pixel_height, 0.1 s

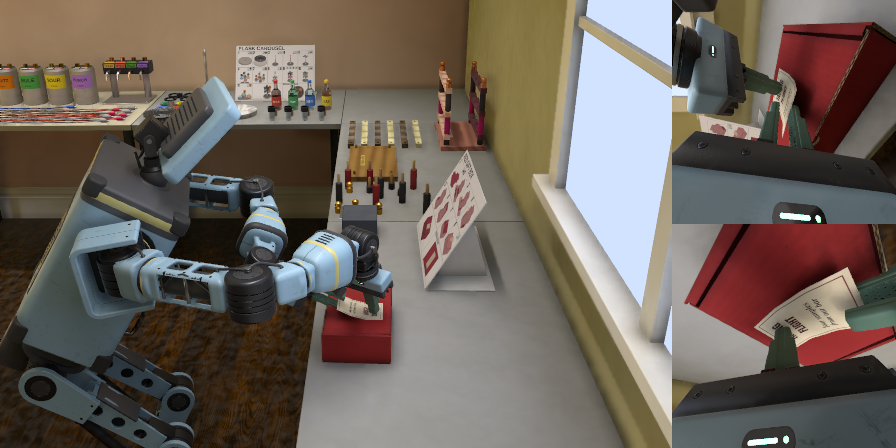R 72 918 1512, 18 95 25, -82 0 57, 0. L -14 899 1520, 90 43 -6, -43 90 3, 14. Base. Camera 1010, -1 42 91, 100 2 0

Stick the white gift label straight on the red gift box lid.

R373309086500500501500 L338299110500500500500 B500500500
